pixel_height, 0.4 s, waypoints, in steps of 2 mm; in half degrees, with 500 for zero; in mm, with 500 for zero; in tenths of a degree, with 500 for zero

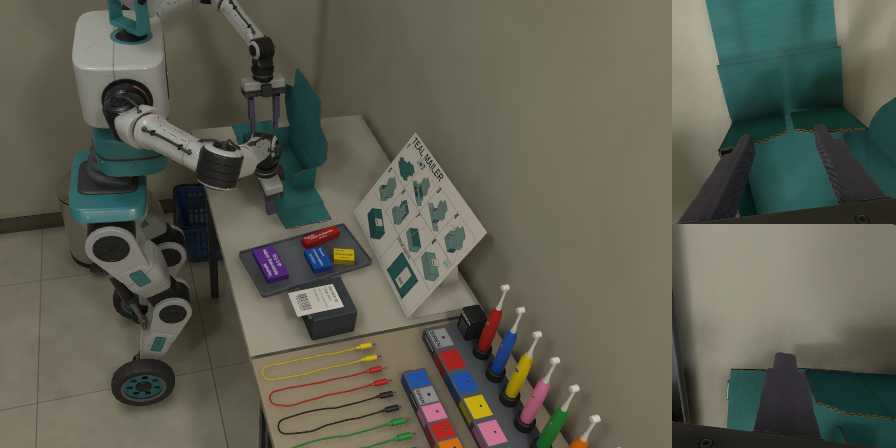R -79 1160 1388, 8 98 21, -40 -16 90, 0. L -127 1114 1738, 5 99 -10, 92 -1 39, 63. Base. Camera 1997, 6 65 76, 100 -9 0

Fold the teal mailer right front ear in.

R264200414502499502500 L262131433500500502502 B500500500
